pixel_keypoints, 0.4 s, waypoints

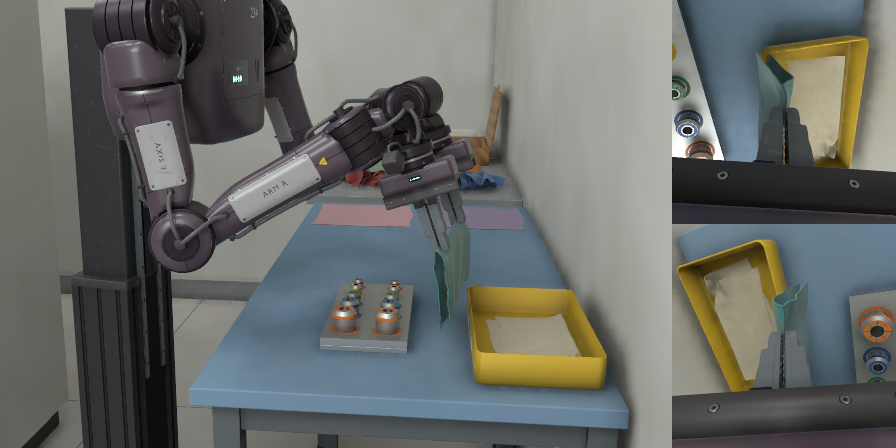R 155 29 1226, 32 94 13, -91 27 33, 2. L 204 -12 1394, 33 94 13, 90 -27 -33, 2. Base. Camera 493, 0 -97 -23

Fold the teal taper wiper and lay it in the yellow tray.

R578413503608524503597529502 L597387503624485503615489502
